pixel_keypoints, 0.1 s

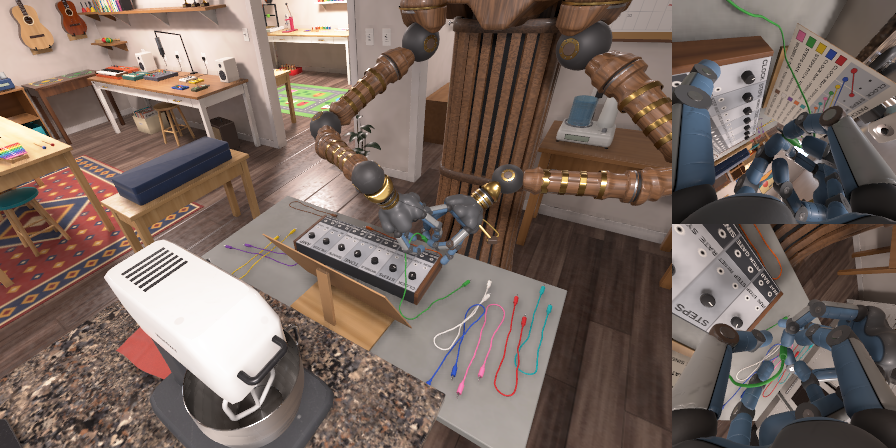R 255 36 1018, 62 54 57, 70 -5 -72, 52, tips 0 -36 179, 36 0 179, 0 36 179, -35 0 179. L 270 53 1033, -74 63 22, 24 56 -79, 4, tips 0 12 163, 118 0 176, 0 -12 163, -116 0 177. Base. Camera 879, -9 -80 -59

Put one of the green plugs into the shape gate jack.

R563483500576517497594517503t500500500i500500500m500500500r500500500 L622487500590528503587523497t500476476i499500500m500534463r500500500 B500500500
